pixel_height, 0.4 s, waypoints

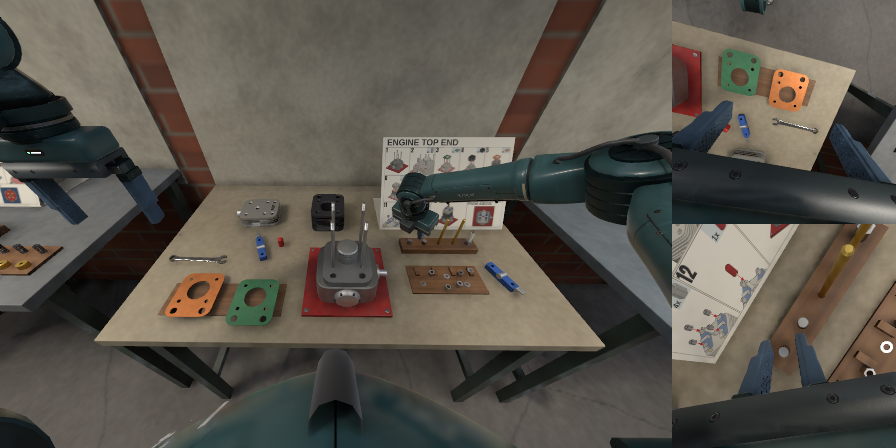R 236 459 487, 31 90 30, 70 0 -72, 26. L -332 210 262, 1 100 0, -100 1 0, 110. Base. Head 0 41. Camera 527, 0 66 75, 100 0 0

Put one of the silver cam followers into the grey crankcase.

R413232065 B500500500
